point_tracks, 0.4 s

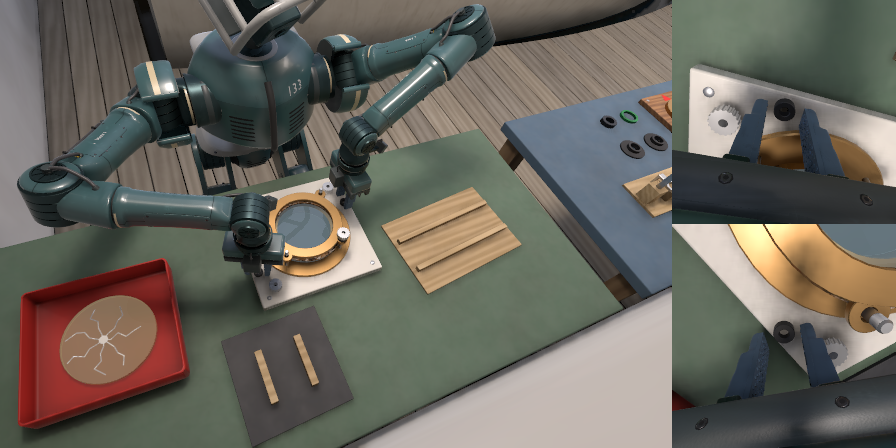R -166 95 823, -11 53 84, 99 9 8, 31. L 21 -64 951, -11 53 84, 43 79 -44, 31. Base. Camera 1652, 11 -53 -84
0: (252.9, 240.4, 0.722)
1: (244.5, 267.2, 0.821)
2: (268.7, 269.0, 0.825)
10: (350.7, 164.4, 0.850)
11: (348.1, 204.9, 0.939)
12: (338.9, 189.1, 0.962)
base: (0.000, 0.000, 0.000)

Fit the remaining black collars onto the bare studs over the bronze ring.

0: (253.2, 243.2, 0.731)
1: (244.9, 269.3, 0.830)
2: (268.8, 271.1, 0.834)
10: (350.0, 167.9, 0.860)
11: (347.5, 207.7, 0.949)
12: (338.3, 192.0, 0.971)
